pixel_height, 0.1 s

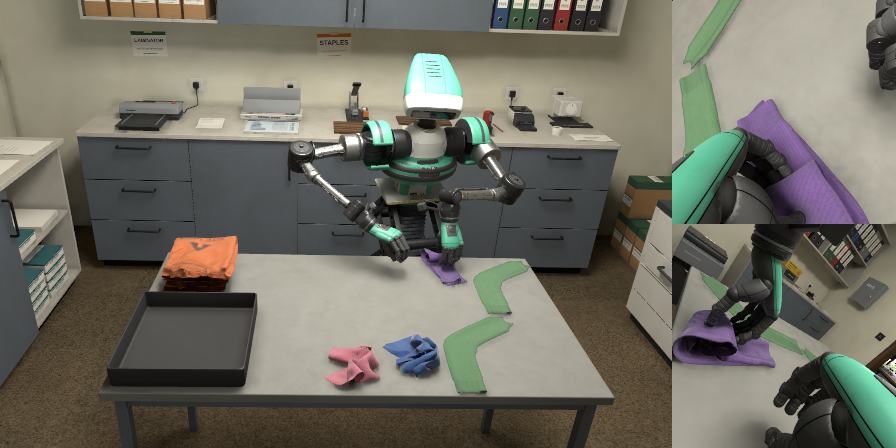R 246 957 1718, 33 93 -18, 82 -38 -43, 21, tips 15 29 124, 21 65 125, 4 65 125, -13 65 122, -28 68 110. L 402 976 1765, -7 93 35, -16 -36 92, 35, tips 15 -22 124, 21 -72 125, 4 -71 125, -13 -72 122, -28 -74 110. Base. Camera 1012, 1 44 90, 100 -3 0

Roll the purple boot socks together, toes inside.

R397256055500500500501t500501500i500500500m500501501r500500500l500500500 L440256036496500499511t500505500i500495500m500495500r500495500l500494500 B500500500
